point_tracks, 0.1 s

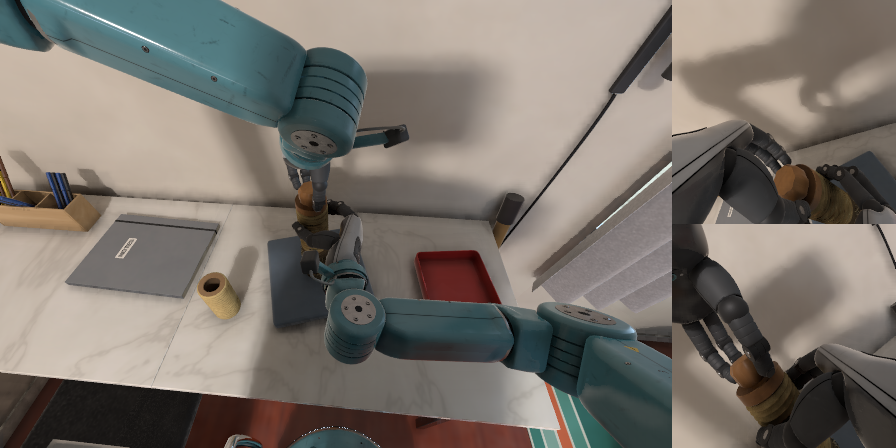R -41 -13 504, -68 -35 64, 70 -55 45, 48, tips 15 15 124, 21 76 125, 4 78 125. L -43 -53 457, 0 64 76, 43 69 -58, 45, tips 15 -17 124, 21 -77 125, 4 -77 125. Base. Head 5 50. Camera 582, 0 -64 -77
0: (361.6, 242.4, 0.428)
1: (297.7, 226.3, 0.489)
2: (325.5, 206.2, 0.519)
3: (0.015, 0.015, 0.124)
4: (0.021, 0.076, 0.125)
5: (0.004, 0.078, 0.125)
10: (302.4, 123.4, 0.365)
11: (316.7, 203.8, 0.438)
12: (301.6, 178.7, 0.476)
13: (0.015, -0.017, 0.124)
14: (0.021, -0.077, 0.125)
15: (0.004, -0.077, 0.125)
base: (0.000, 0.000, 0.000)
head: (0.083, 0.873)

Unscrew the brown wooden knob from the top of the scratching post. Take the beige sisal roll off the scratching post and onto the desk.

0: (361.8, 242.8, 0.427)
1: (301.1, 224.2, 0.492)
2: (322.8, 208.5, 0.516)
3: (0.018, 0.054, 0.112)
4: (0.021, 0.050, 0.118)
5: (0.004, 0.061, 0.121)
10: (302.5, 123.4, 0.365)
11: (305.9, 205.2, 0.436)
12: (311.5, 177.5, 0.478)
15: (0.004, -0.076, 0.125)
